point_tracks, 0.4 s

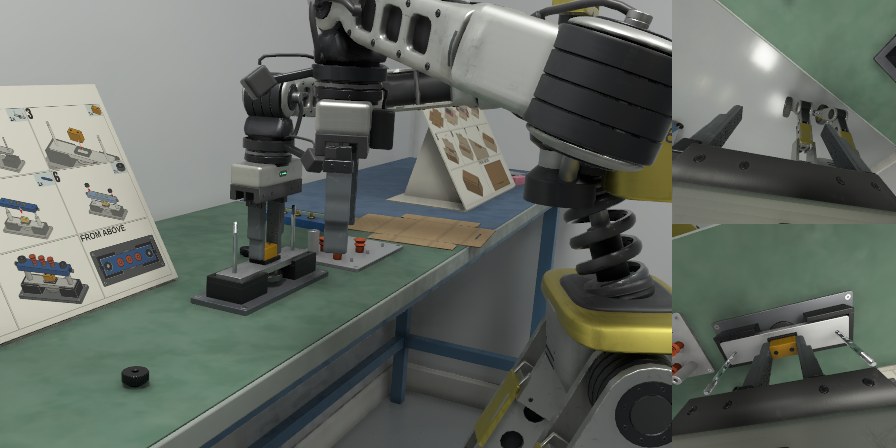R -98 33 1073, -5 97 22, -46 17 -87, 33. L 5 1 748, -5 97 22, 8 -21 97, 110. Base. Camera 331, 5 -97 -22
0: (267.2, 160.6, 1.047)
1: (274.4, 242.9, 1.096)
2: (254.0, 250.4, 1.050)
10: (346.6, 98.8, 0.722)
11: (344.4, 210.8, 0.811)
12: (334.4, 240.1, 0.685)
base: (0.000, 0.000, 0.000)

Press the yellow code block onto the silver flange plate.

0: (267.2, 159.9, 1.047)
1: (276.4, 241.5, 1.101)
2: (252.0, 250.6, 1.045)
10: (346.7, 98.7, 0.722)
11: (344.4, 210.7, 0.811)
12: (334.4, 239.9, 0.685)
